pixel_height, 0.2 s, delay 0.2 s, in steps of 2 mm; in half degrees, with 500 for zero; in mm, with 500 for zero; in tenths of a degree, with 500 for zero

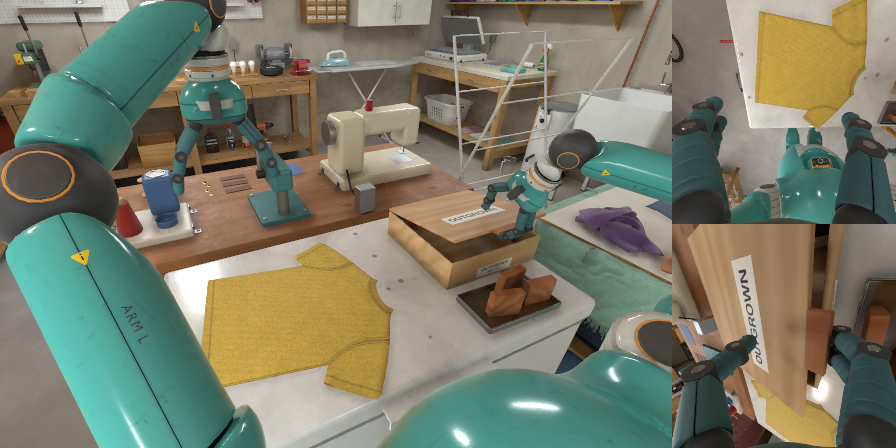R 370 428 706, -19 87 45, 36 49 -80, 63, tips 0 -40 146, 12 40 146, -12 40 147. L -174 234 522, 0 100 0, 94 0 35, 126, tips 0 75 145, 12 -74 147, -12 -74 147. Base. Camera 1424, 0 53 85, 100 0 0

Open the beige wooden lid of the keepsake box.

R496197522505500503498t500500500i500497500m500498500 L226174595 B500500500
